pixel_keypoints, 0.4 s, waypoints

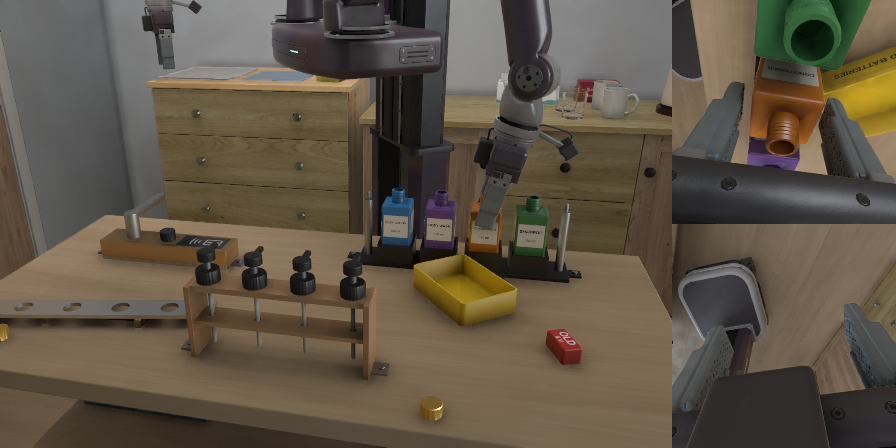R -438 -418 1557, 2 93 38, -36 -35 87, 94. L 243 -19 977, -22 88 42, -24 37 -90, 63. Base. Camera 453, -2 -93 -38

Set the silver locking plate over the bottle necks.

R325184500 L673359492647478492648452492 B500500500
